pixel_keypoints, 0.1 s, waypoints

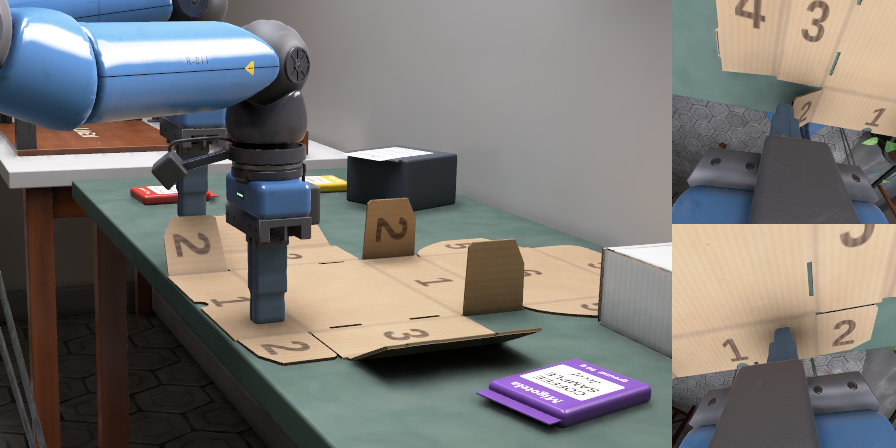R -63 78 1005, -1 98 20, 40 19 -90, 0. L -160 -20 1214, -3 97 22, 40 22 -89, 0. Base. Camera 300, 2 -98 -21

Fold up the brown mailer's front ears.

R431444501425630504435642499 L374309459377480456370473461 B500500500
